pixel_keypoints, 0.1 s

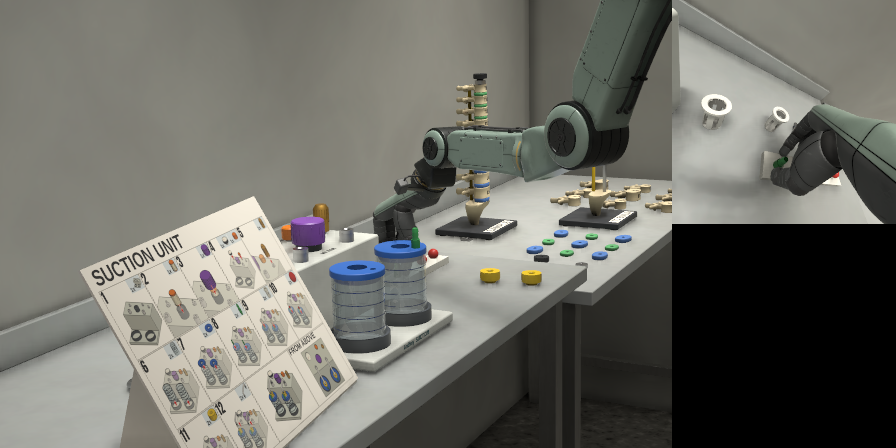R 114 74 2087, 4 98 22, -59 -16 79, 11, tips 19 35 149, 21 78 150, 8 52 90, -14 48 80. Base. Camera 568, -4 -98 -22

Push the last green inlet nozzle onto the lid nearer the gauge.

R558464500564560501556557499t500502500i500498500m500500500r500500501 B500500500
